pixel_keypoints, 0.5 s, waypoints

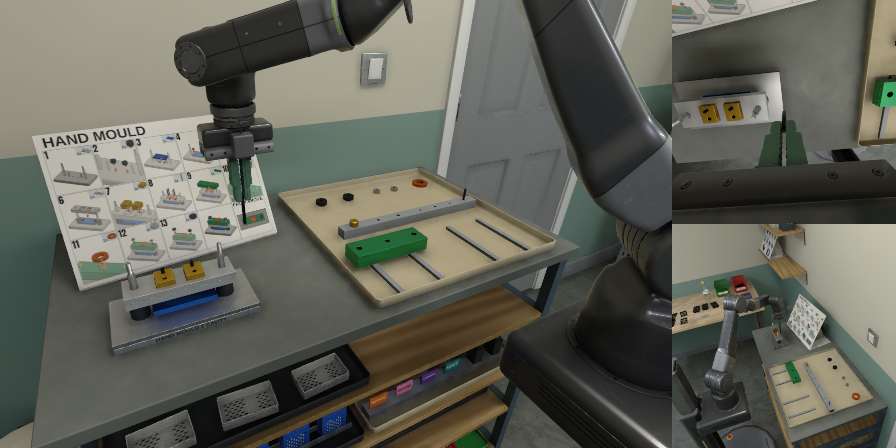R -163 -54 701, -2 88 48, 89 -21 41, 4. Base. Camera 499, 3 -88 -48

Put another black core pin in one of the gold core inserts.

R304364370314481382326477380 B500500500
